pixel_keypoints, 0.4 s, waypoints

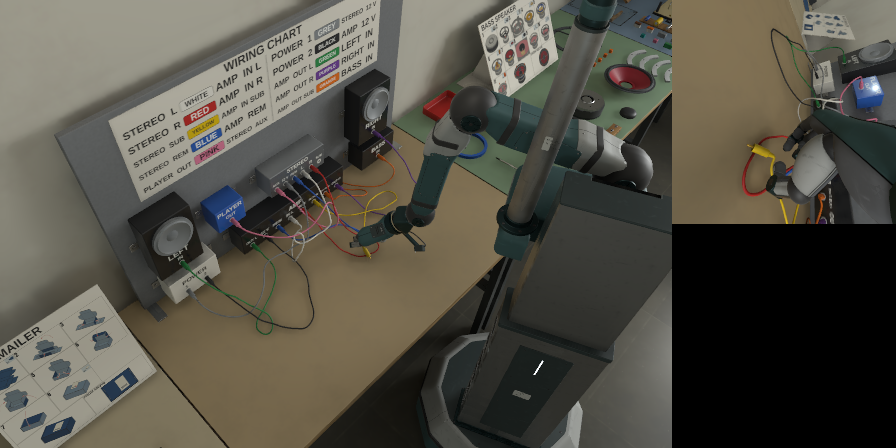R 87 54 1628, -13 21 97, -96 22 -18, 10, tips 17 29 106, 17 65 108, 7 43 74. Base. Camera 1326, 0 -64 -77

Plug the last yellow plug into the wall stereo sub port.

R540528508533530508523536506t500499501i500500500m500500500 B500500500
